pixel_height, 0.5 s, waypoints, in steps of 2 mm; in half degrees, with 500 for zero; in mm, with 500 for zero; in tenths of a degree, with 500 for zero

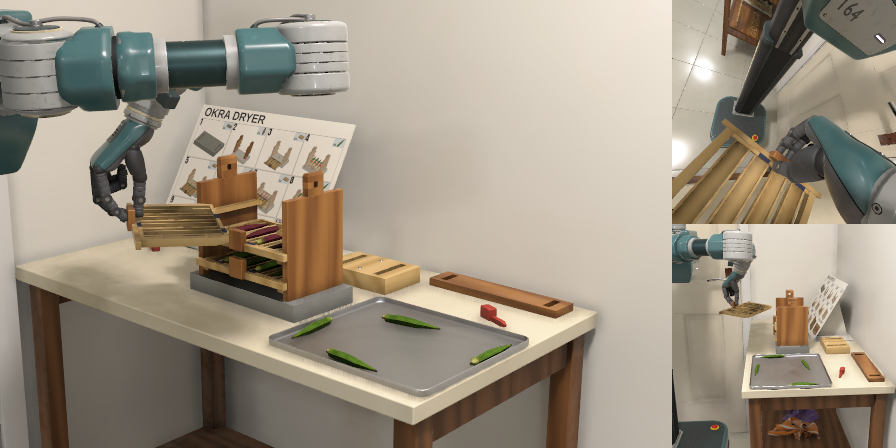R -316 373 1531, 19 98 8, -92 21 -33, 7, tips 15 36 126, 21 59 125, 2 57 123, -10 40 66, -21 39 59. Base. Camera 1342, 0 25 97, 100 0 0

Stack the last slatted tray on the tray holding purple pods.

R160210485499450499493t501520493i500492497m501491496r500500499l500500500 B500500500
